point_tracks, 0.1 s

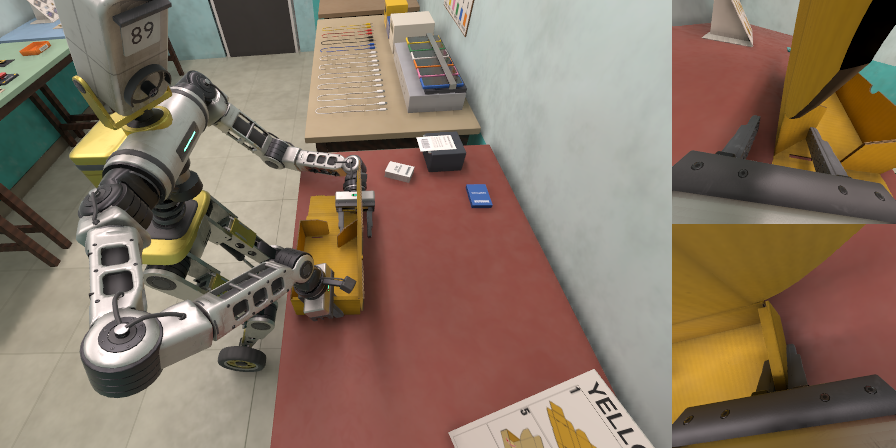R 5 203 755, 41 59 70, -2 77 -64, 9. L 55 27 883, 0 94 -34, -100 2 7, 65. Base. Camera 731, -7 -64 -77
0: (313.9, 285.5, 0.671)
1: (337.0, 302.7, 0.764)
2: (336.8, 314.3, 0.745)
10: (354.0, 193.4, 0.924)
11: (339.4, 232.8, 0.886)
12: (370.0, 232.3, 0.880)
base: (0.000, 0.000, 0.000)

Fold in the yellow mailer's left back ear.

0: (313.9, 288.4, 0.680)
1: (337.2, 305.0, 0.772)
2: (337.1, 316.0, 0.754)
10: (354.7, 193.8, 0.923)
11: (347.2, 233.2, 0.885)
12: (363.4, 233.0, 0.882)
